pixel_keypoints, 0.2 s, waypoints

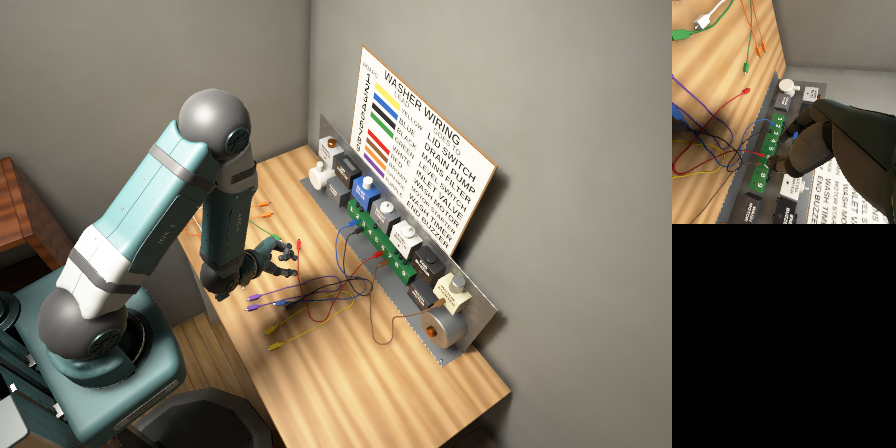R -105 98 1091, 69 40 61, -6 -81 59, 15, tips 15 26 124, 15 68 126, 6 43 74. Base. Camera 1134, 7 -59 -80

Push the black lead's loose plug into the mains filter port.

R415538504454576501454554505t500500501i500501500m500500499 B500500500
